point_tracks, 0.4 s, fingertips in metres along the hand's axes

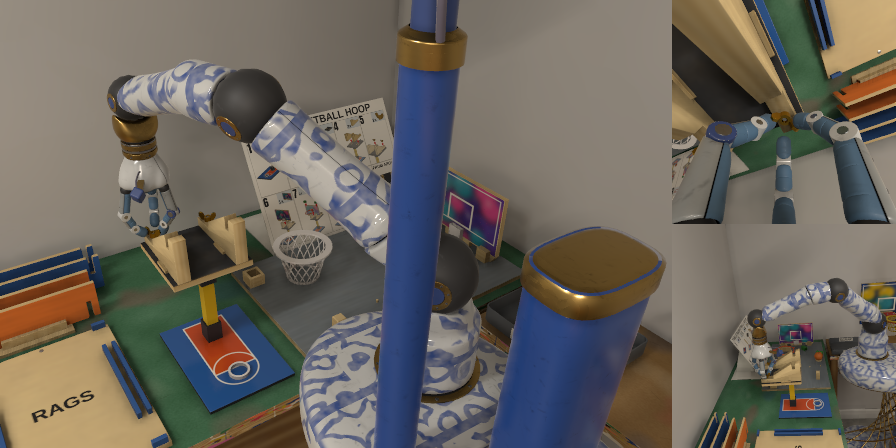R -343 3 1183, -1 85 53, -93 -20 31, 23, tips 0 -19 146, 18 10 147, -17 9 147. Base. Camera 1657, 1 -85 -53
0: (142.2, 167.2, 1.120)
1: (161.9, 226.7, 1.177)
2: (142.6, 222.1, 1.190)
3 thumb: (0.000, -0.019, 0.146)
4 index: (0.018, 0.010, 0.147)
5 middle: (-0.017, 0.009, 0.147)
base: (0.000, 0.000, 0.000)

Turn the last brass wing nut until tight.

0: (146.2, 168.1, 1.118)
1: (157.0, 230.9, 1.165)
2: (154.7, 219.8, 1.198)
3 thumb: (0.000, -0.018, 0.146)
4 index: (0.015, 0.009, 0.147)
5 middle: (-0.016, 0.009, 0.147)
